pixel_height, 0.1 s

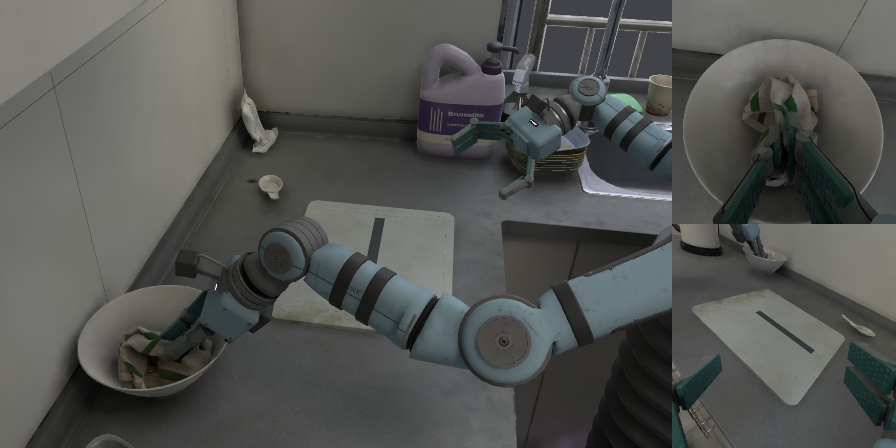R 241 561 976, -83 41 -38, -49 -23 84, 120. L -195 606 611, -66 74 12, 8 -9 99, 3. Camera 680, 0 57 82, 100 -1 0

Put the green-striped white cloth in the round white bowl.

L179342074500500500540
